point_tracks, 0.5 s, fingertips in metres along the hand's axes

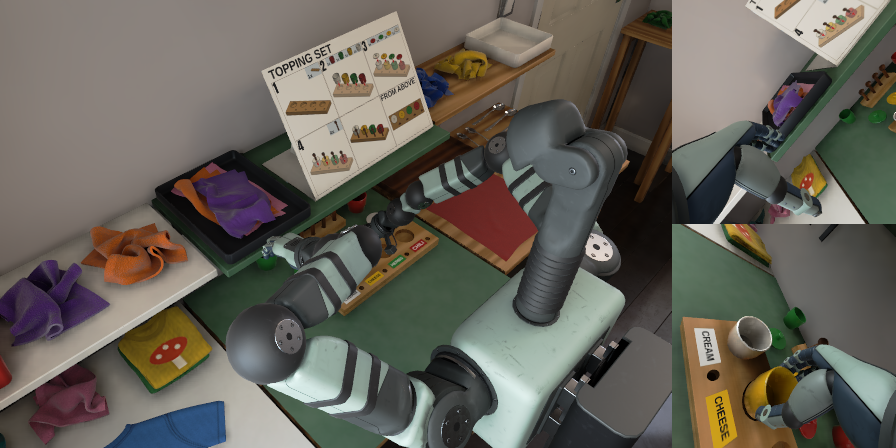R 65 88 1489, 1 73 68, -95 -20 23, 53, tips 13 7 104, 18 71 106, 4 75 105, -11 71 102. L -84 81 1046, -16 58 80, 66 67 -35, 81, tips 12 8 104, 18 -86 105, 3 -87 105, -10 -87 103. Base. Camera 1165, -1 -73 -69
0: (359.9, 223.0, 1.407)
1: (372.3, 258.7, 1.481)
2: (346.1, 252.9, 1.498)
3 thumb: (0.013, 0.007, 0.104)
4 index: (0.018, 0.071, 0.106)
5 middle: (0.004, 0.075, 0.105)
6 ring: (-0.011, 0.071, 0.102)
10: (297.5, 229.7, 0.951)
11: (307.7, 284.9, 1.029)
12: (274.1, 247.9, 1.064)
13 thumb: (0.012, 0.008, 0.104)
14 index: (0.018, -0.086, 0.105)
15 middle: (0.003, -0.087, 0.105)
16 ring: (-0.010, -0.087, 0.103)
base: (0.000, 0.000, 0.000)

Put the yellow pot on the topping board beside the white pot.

0: (359.8, 225.7, 1.413)
1: (369.5, 260.5, 1.488)
2: (348.6, 255.9, 1.502)
3 thumb: (0.012, 0.028, 0.102)
4 index: (0.016, 0.064, 0.105)
5 middle: (0.004, 0.066, 0.104)
6 ring: (-0.010, 0.067, 0.101)
10: (297.6, 229.7, 0.951)
11: (307.8, 284.9, 1.029)
12: (274.1, 247.9, 1.064)
13 thumb: (0.012, 0.009, 0.104)
14 index: (0.018, -0.087, 0.105)
15 middle: (0.003, -0.088, 0.105)
